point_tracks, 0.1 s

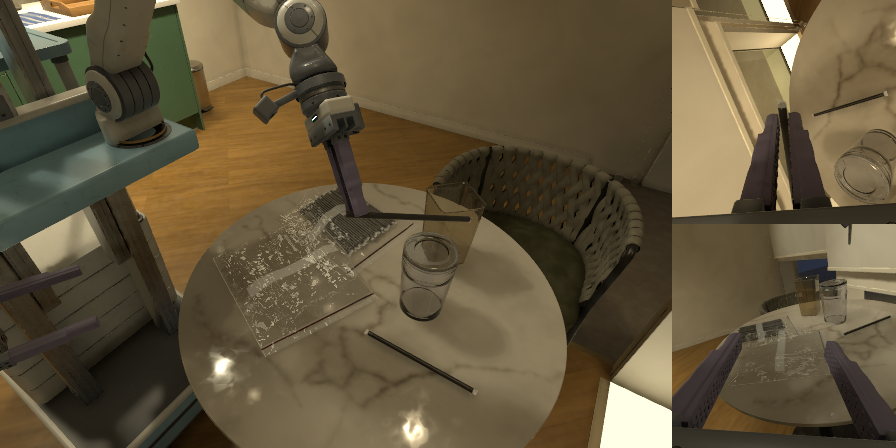R -362 104 561, 81 -32 49, 54 73 -42, 80. L 27 -22 530, 29 96 4, -40 9 91, 8. Camera 1411, 0 -77 -64
0: (-28.1, 335.6, 0.502)
1: (69.6, 269.1, 0.582)
2: (88.8, 326.1, 0.539)
10: (329.0, 120.0, 0.526)
11: (350.7, 207.9, 0.543)
12: (360.1, 205.2, 0.517)

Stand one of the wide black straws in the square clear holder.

0: (-28.1, 335.4, 0.502)
1: (69.6, 269.0, 0.582)
2: (88.8, 326.0, 0.539)
10: (345.9, 91.2, 0.551)
11: (368.4, 175.3, 0.552)
12: (383.4, 167.2, 0.531)
